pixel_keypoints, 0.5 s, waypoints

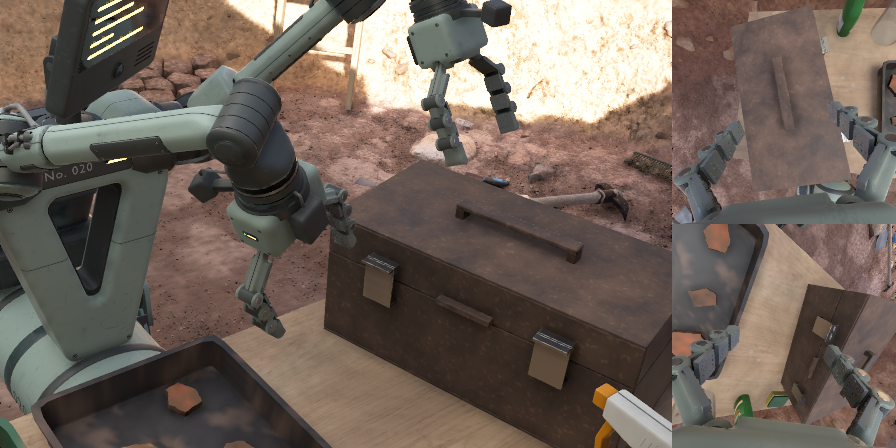R -26 66 928, 21 62 76, 57 -71 42, 116. L 176 -90 1029, 34 92 19, -60 37 -71, 116. Camera 705, 6 -86 -50

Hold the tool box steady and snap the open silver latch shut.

done
